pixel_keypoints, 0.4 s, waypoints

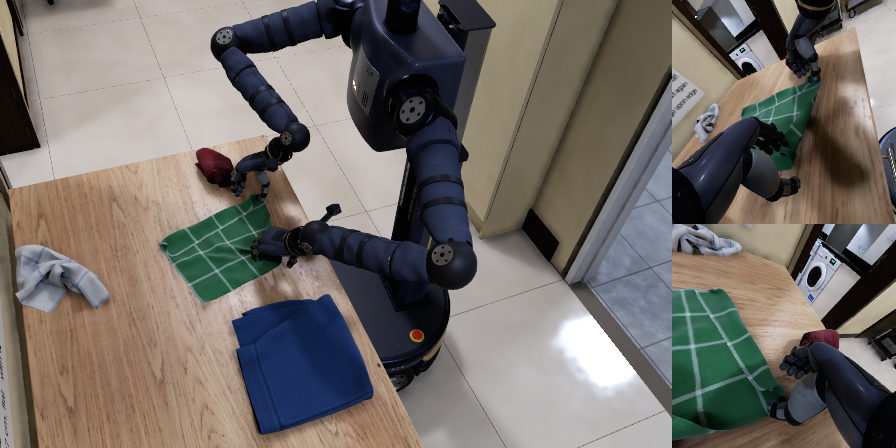R -224 -77 1697, -12 78 62, -95 -27 16, 48, tips 15 15 124, 21 79 125, 4 78 125, -12 79 122, -27 81 109. L -137 79 1562, -9 57 82, 83 49 -25, 48, tips 15 -15 124, 21 -78 125, 4 -78 125, -13 -79 122, -28 -81 109. Base. Camera 2046, 6 -67 -74

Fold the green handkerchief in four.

R410359465426415478396417464t500499500i500500500m500501500r500500500l500500500 L446481457458539459432515460t500500500i500499499m500500500r500500500l500501500
